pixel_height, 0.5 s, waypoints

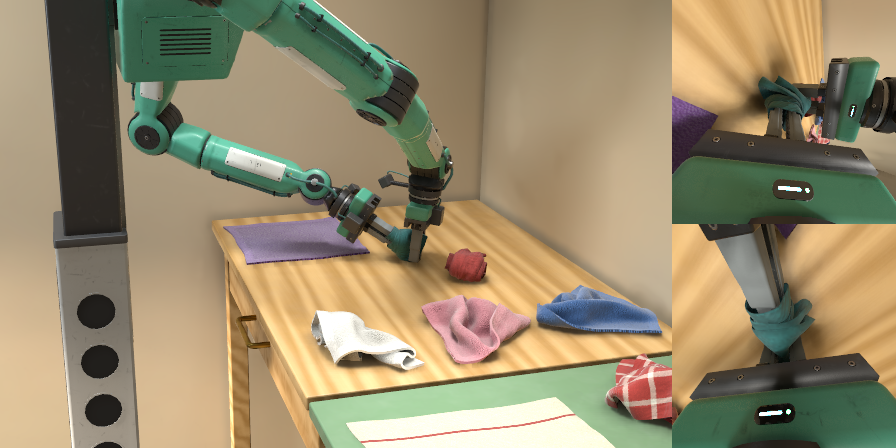R 170 688 1988, -11 99 2, 31 2 95, 13. L 128 660 2000, 83 49 -26, 38 -84 -38, 6. Base. Camera 846, 0 30 95, 100 0 0

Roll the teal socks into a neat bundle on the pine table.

R415254157500500500496 L394239187484491505502 B500500500
